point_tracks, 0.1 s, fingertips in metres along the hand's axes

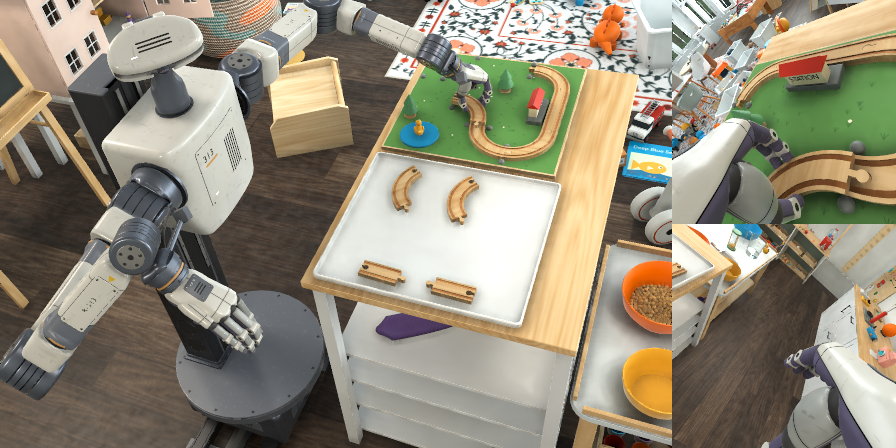R -186 177 1244, 13 68 72, 92 20 -34, 96, tips 15 -12 123, 21 106 124, 4 106 125, -13 107 122, -28 104 102. L 369 -322 1941, 13 68 72, -91 37 -19, 34, tips 15 -22 124, 24 -71 125, 7 -71 125, -10 -42 56, -22 -42 51. Base. Camera 2069, -13 -68 -72
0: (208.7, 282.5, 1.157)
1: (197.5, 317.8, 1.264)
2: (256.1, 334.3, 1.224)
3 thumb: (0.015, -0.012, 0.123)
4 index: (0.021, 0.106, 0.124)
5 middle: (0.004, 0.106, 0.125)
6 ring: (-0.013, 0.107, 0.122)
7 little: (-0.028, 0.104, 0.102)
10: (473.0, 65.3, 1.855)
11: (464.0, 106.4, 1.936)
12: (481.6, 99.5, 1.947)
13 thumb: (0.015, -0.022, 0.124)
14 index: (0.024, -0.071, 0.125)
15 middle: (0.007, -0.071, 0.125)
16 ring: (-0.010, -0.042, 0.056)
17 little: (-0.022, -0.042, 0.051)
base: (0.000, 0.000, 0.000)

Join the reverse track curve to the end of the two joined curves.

10: (473.7, 66.9, 1.859)
11: (467.1, 106.8, 1.942)
12: (479.9, 101.9, 1.949)
13 thumb: (0.016, -0.038, 0.120)
14 index: (0.023, -0.061, 0.123)
15 middle: (0.006, -0.062, 0.122)
